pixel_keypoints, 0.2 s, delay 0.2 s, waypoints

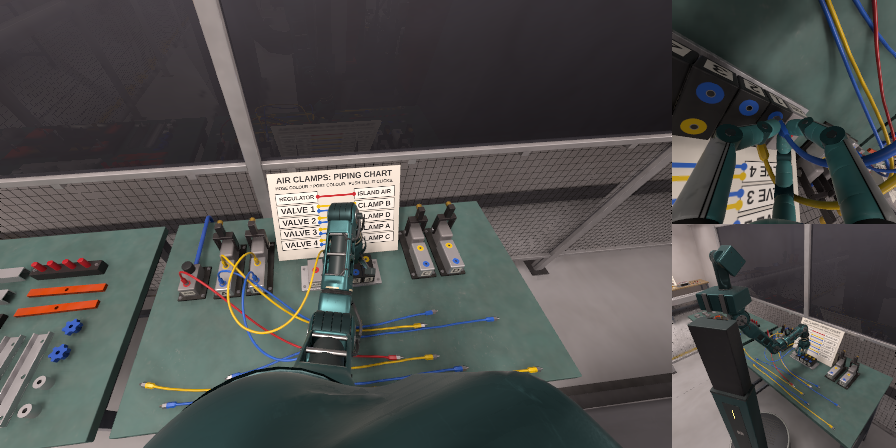R -16 139 816, -42 65 64, -88 -11 -46, 6, tips 0 -14 151, 10 6 152, -8 4 152. Base. Head -34 51. Camera 809, 0 -63 -78

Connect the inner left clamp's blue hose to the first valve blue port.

R511532503499567506487566497t500524485i468482474m529483473 B500500500
